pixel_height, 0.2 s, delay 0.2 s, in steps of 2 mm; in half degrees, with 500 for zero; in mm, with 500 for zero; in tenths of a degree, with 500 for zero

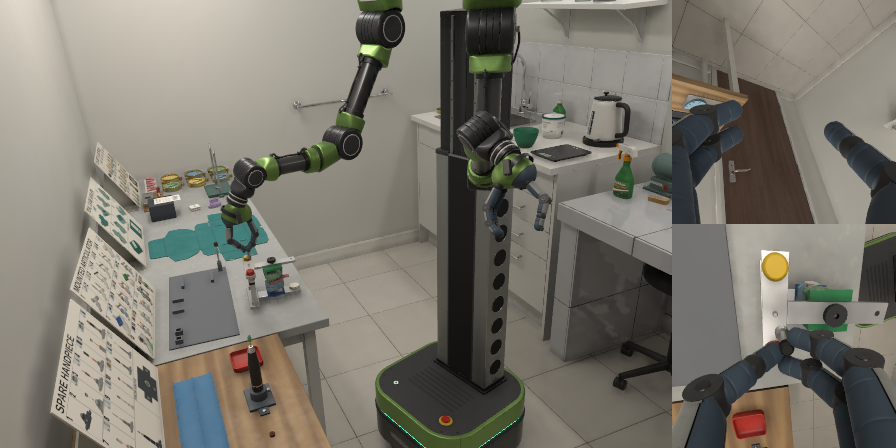R -330 709 1502, 11 99 8, 92 -13 36, 0, tips 0 -9 145, 12 11 147, -12 2 144. L 333 477 1016, -7 79 -61, 81 -31 -50, 67, tips 0 42 145, 12 -42 147, -12 -41 147. Base. Camera 1705, -3 40 92, 100 8 0

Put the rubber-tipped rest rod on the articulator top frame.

R244248494502494496501t500507497i500487495m500499499 L516226614500500500501t500500500i500500500m500500500 B500500500
